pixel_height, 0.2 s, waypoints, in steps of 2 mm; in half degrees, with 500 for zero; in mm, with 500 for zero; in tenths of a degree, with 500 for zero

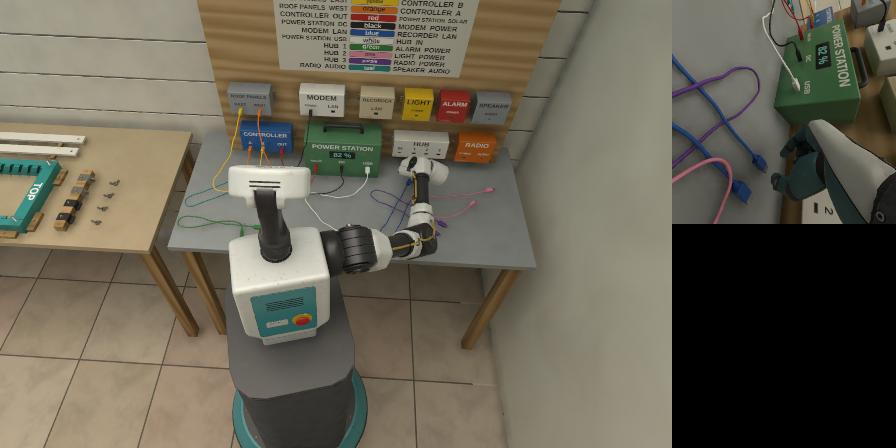R 304 1295 1216, 26 81 53, -89 -3 46, 14, tips 15 26 124, 15 68 126, 6 43 74, -10 40 66, -22 39 59. Base. Camera 2168, 1 80 60, 100 -1 0

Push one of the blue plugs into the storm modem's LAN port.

R409176431510501495500t500500500i500499500m500500500r500500500l500500500
